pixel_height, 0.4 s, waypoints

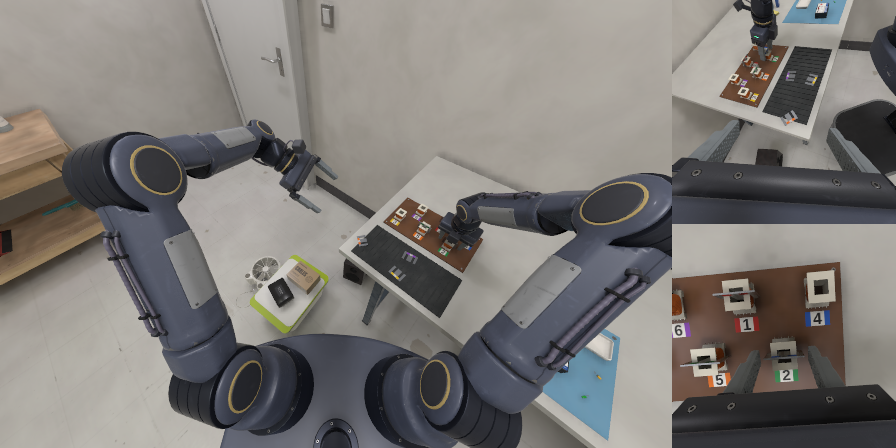R 399 648 432, 17 97 19, 74 0 -67, 59. L -32 455 473, 73 67 -13, -39 25 -88, 110. Camera 688, 0 79 62, 100 0 0

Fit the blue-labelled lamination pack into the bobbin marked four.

R450240040500500500478 L324191232500500500500
